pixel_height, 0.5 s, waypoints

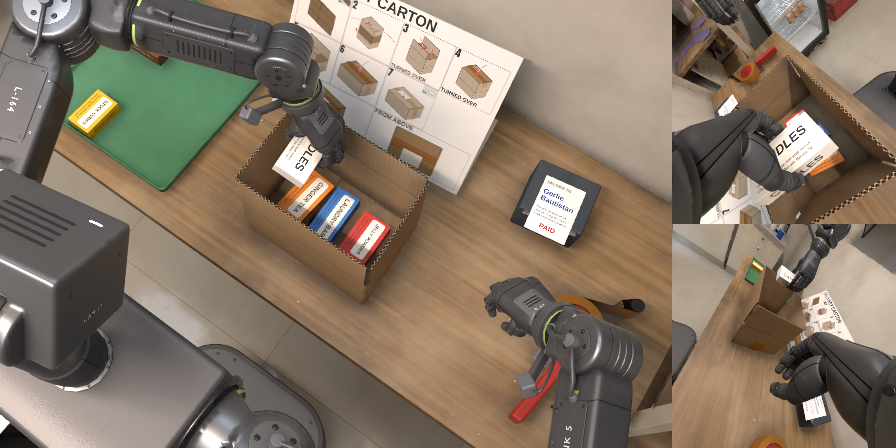R 230 910 213, 0 100 0, -49 0 87, 12, tips 13 27 104, 18 52 105, 3 52 105, -10 52 102, -23 54 92. L -47 931 488, -28 94 17, -79 -33 51, 49, tips 12 -9 104, 17 -70 105, 3 -70 105, -11 -70 102, -23 -73 92. Base. Camera 1182, 0 93 36, 100 0 0

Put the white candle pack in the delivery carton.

R500317273t500500500i500500500l500500500 L304183107506507507485t500481497i500510499m500506499r500504500l500500500 B500500500
